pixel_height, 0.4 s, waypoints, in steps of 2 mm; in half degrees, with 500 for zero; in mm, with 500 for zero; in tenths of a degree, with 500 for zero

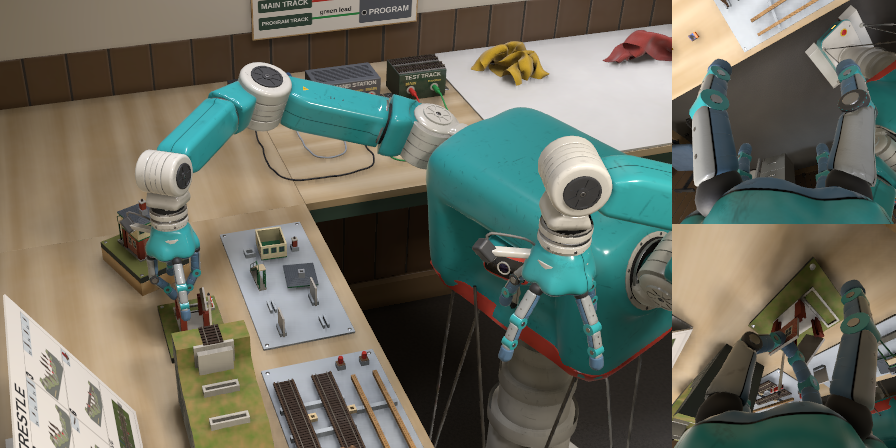R -251 1032 1339, 4 99 -12, 96 0 29, 0, tips 0 -7 122, 76 0 122, 0 5 123, -75 0 122. L 262 786 954, 0 100 0, -60 0 80, 126, tips 0 73 123, 73 0 123, 0 -73 123, -73 0 123. Base. Camera 1919, 0 56 83, 100 -1 0

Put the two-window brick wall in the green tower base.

R178295439t500509494i500500500m500485490r499500500 L549327566 B500500500
